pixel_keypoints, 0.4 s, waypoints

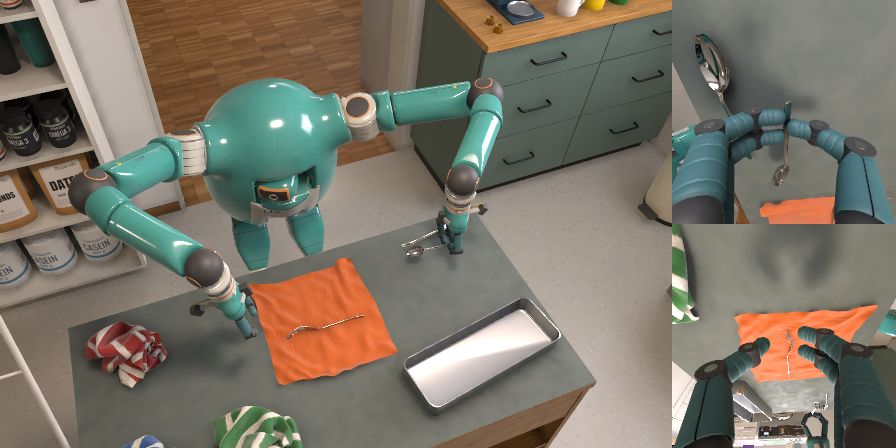R -186 213 1290, 25 56 79, -32 -72 62, 30, tips 0 -24 146, 12 23 147, -12 23 146. L 290 54 1532, 1 65 76, 21 74 -64, 1, tips 0 12 130, 12 -7 130, -12 -6 130. Base. Camera 2101, -1 -66 -76

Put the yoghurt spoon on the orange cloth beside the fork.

R392606500417661499411629502t500500500i500500500m500500500 L574525444571575448568569445t500494496i500501501m500502499 B500500500
